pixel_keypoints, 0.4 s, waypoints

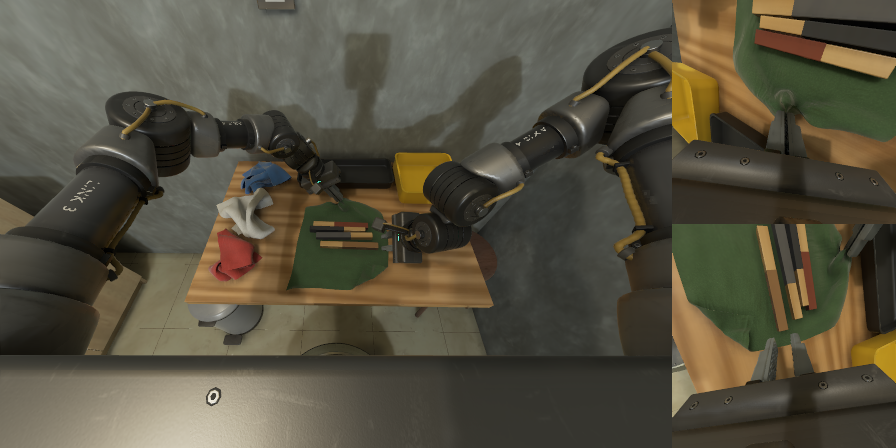R 134 48 603, -25 17 95, 2 -98 18, 20. L 7 -88 740, 53 49 69, -85 29 44, 2. Base. Head 0 55. Camera 601, 0 -57 -82

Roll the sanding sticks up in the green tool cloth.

R551500527535535510534509525 L479423499497461502505455497 B500500500 E503499
